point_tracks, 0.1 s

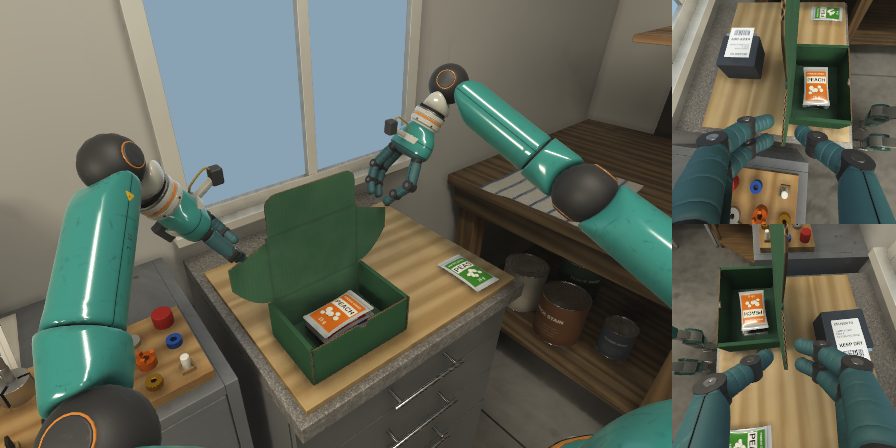R 92 -61 835, -49 84 24, -53 -51 68, 22, tips 0 -20 145, 12 19 146, -12 19 146. L -167 39 680, 41 46 79, 64 47 -61, 21, tips 0 20 145, 12 -19 147, -12 -19 146. Base. Camera 1504, -3 -85 -53
0: (414.4, 138.2, 0.806)
1: (388.4, 197.1, 0.821)
2: (375.5, 187.4, 0.849)
3: (0.000, -0.020, 0.145)
4: (0.012, 0.019, 0.146)
5: (-0.012, 0.019, 0.146)
10: (179.0, 211.1, 0.585)
11: (237.6, 254.2, 0.667)
12: (225.0, 241.1, 0.692)
13: (0.000, 0.020, 0.145)
14: (0.012, -0.019, 0.147)
15: (-0.012, -0.019, 0.146)
base: (0.000, 0.000, 0.000)

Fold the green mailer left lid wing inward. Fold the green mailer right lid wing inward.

0: (409.3, 145.8, 0.810)
1: (383.4, 204.1, 0.826)
2: (371.0, 194.5, 0.853)
3: (0.000, -0.018, 0.145)
4: (0.012, 0.018, 0.146)
5: (-0.012, 0.017, 0.147)
10: (188.6, 217.8, 0.602)
11: (244.4, 258.8, 0.684)
12: (232.2, 246.2, 0.709)
13: (0.000, 0.018, 0.145)
14: (0.012, -0.017, 0.147)
15: (-0.012, -0.017, 0.146)
